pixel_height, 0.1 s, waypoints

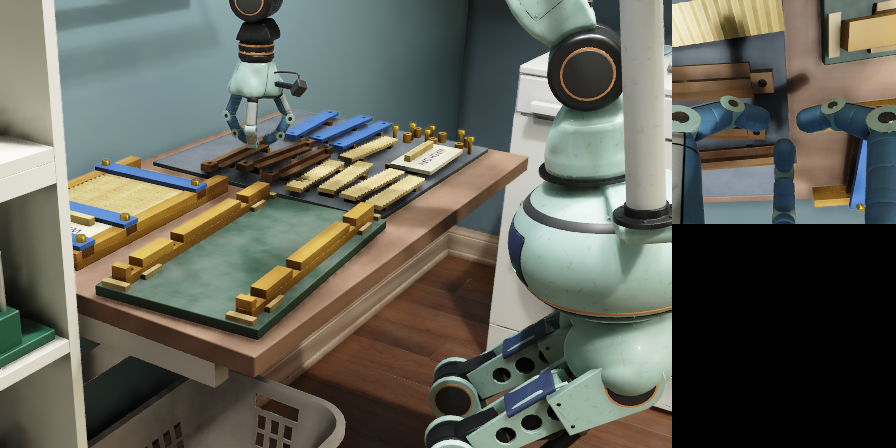R -119 465 1492, 0 100 -1, -90 0 -44, 24, tips 0 -21 132, 17 10 132, -17 10 132. Base. Camera 550, 2 38 93, 100 -4 0

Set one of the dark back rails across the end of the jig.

R247135084500541500502t500500500i501501501m499501501 B500501500
